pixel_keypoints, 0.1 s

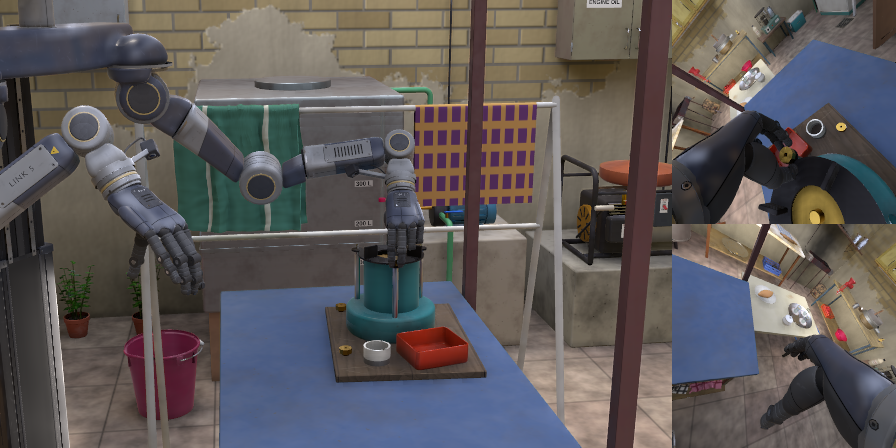R -251 77 1289, 0 97 26, 88 12 -46, 96, tips 15 -12 123, 21 106 124, 4 106 125, -13 107 122, -28 104 102. L 123 71 1817, 1 97 26, -2 -26 97, 27, tips 15 -22 125, 24 -64 125, 6 -65 126, -10 -40 66, -21 -39 60. Base. Camera 735, -1 -97 -26

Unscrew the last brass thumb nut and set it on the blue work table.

R324458500298569500361586500 L559465500557545498559554502t500499499i500506500m500506500r500500499l500500500 B500500500
